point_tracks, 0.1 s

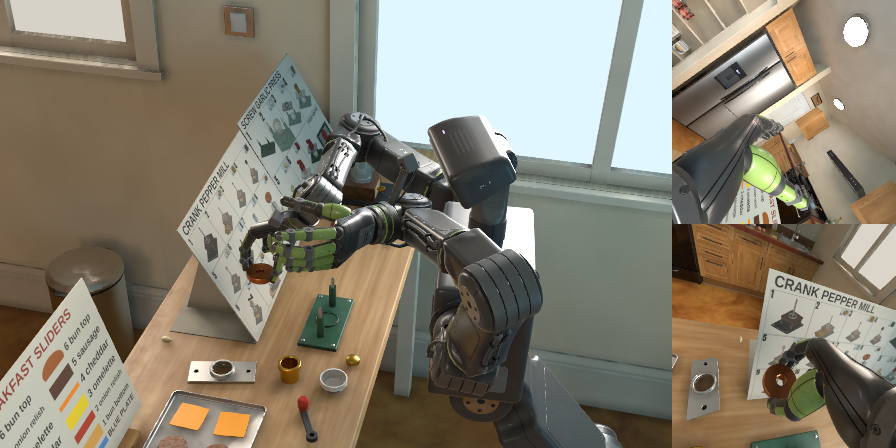R -150 93 1866, -16 91 39, -77 -36 52, 51, tips 16 14 124, 24 80 125, 7 81 125, -10 43 56, -22 41 51. L -74 -5 1354, -98 -17 -7, 2 -48 88, 96, tips 15 12 123, 21 -106 124, 4 -106 125, -13 -107 122, -28 -104 102. Base. Camera 1291, 1 -83 -56
0: (268.4, 215.0, 1.820)
1: (273.4, 276.3, 1.848)
2: (247.5, 262.6, 1.885)
3: (0.016, 0.014, 0.124)
4: (0.024, 0.080, 0.125)
5: (0.007, 0.081, 0.125)
6: (-0.010, 0.043, 0.056)
7: (-0.022, 0.041, 0.051)
10: (365.2, 233.0, 1.361)
11: (287.0, 201.1, 1.404)
12: (281.4, 239.2, 1.303)
13: (0.015, 0.012, 0.123)
14: (0.021, -0.106, 0.124)
15: (0.004, -0.106, 0.125)
16: (-0.013, -0.107, 0.122)
17: (-0.028, -0.104, 0.102)
base: (0.000, 0.000, 0.000)

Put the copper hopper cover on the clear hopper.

0: (280.5, 198.8, 1.859)
1: (281.4, 257.6, 1.892)
2: (262.6, 246.3, 1.924)
3: (0.017, 0.032, 0.121)
4: (0.023, 0.072, 0.125)
5: (0.007, 0.071, 0.123)
6: (-0.010, 0.044, 0.055)
7: (-0.021, 0.041, 0.051)
10: (365.1, 233.1, 1.361)
11: (287.0, 201.1, 1.404)
12: (281.4, 239.3, 1.303)
